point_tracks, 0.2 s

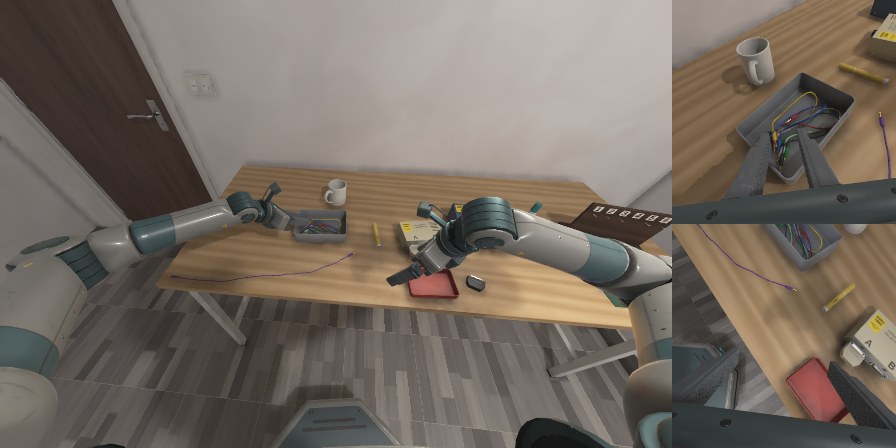R 193 109 599, -22 43 88, 73 -52 44, 128. L -127 -17 827, 48 10 87, 74 48 -47, 39. Base. Camera 672, 0 -70 -71
0: (434.7, 249.1, 0.493)
1: (390.0, 281.2, 0.566)
2: (422.9, 247.9, 0.631)
10: (277.7, 214.1, 0.723)
11: (306.0, 222.3, 0.814)
12: (295.4, 214.7, 0.841)
base: (0.000, 0.000, 0.000)

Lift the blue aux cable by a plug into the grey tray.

0: (434.8, 249.1, 0.494)
1: (390.0, 281.2, 0.567)
2: (422.9, 247.8, 0.631)
10: (275.4, 213.2, 0.692)
11: (309.5, 223.5, 0.772)
12: (291.3, 210.6, 0.818)
